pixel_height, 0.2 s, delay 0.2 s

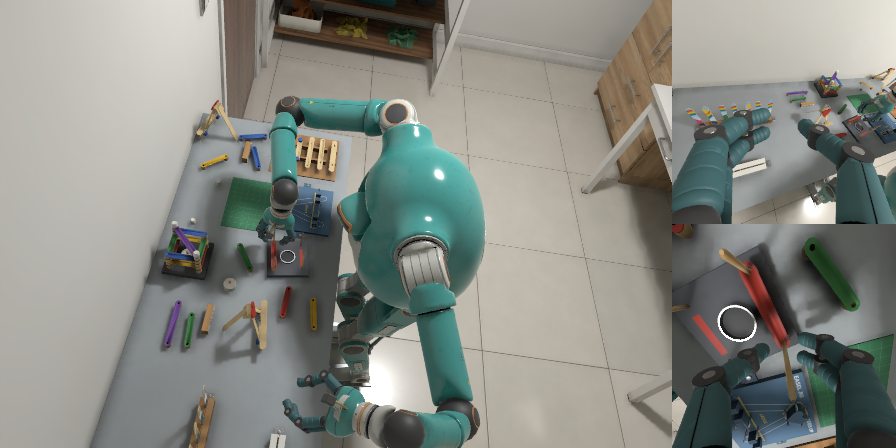R 4 1366 888, -7 100 2, -95 -8 29, 30, tips 0 -25 145, 12 23 146, -12 22 146. L 72 1051 324, -73 54 41, 39 -15 91, 30, tips 0 24 146, 12 -23 147, -12 -23 147. Base. Camera 1421, 11 81 57, 99 -14 0

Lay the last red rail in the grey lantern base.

R277229139497502501499t500500500i500500500m500501500 L297394371500500500499t500500500i500501500m500501500
